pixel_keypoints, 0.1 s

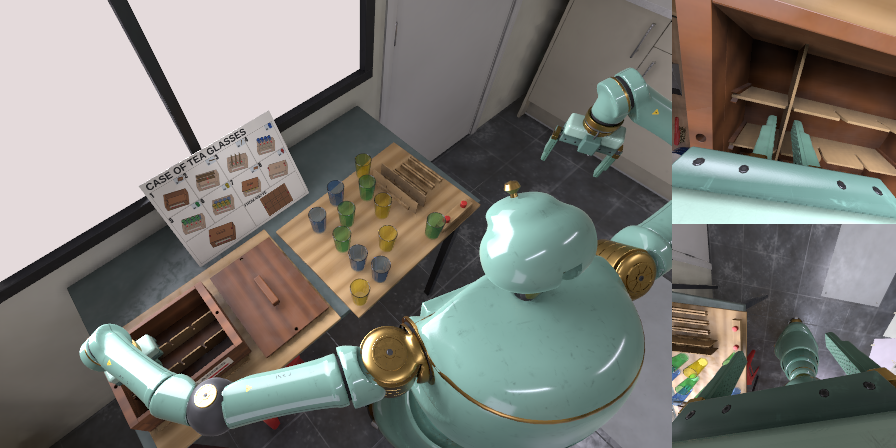R 565 -147 937, 4 51 86, 89 37 -27, 110. L -459 360 973, 4 52 85, 77 -56 31, 22. Base. Camera 1066, -5 -52 -85

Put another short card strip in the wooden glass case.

R759353500 L288690470
